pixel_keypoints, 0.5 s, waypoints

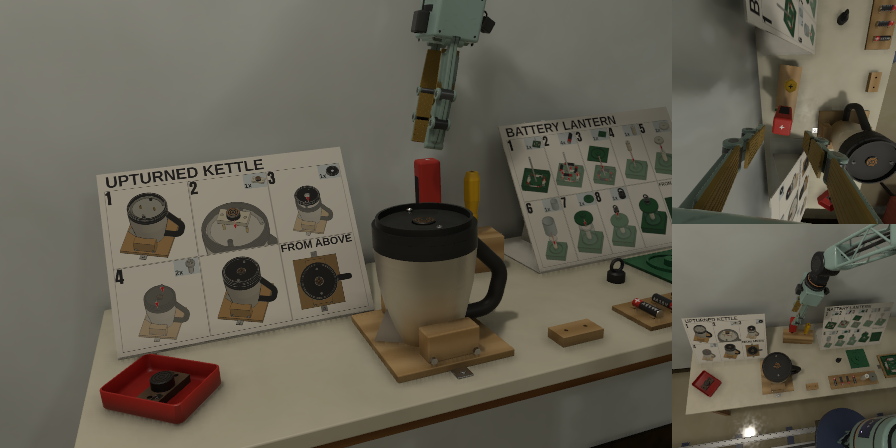R 170 -169 1038, -14 95 26, 14 28 -95, 75. Camera 1194, -7 -95 -29

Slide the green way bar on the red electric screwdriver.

R602379542584462540598481543
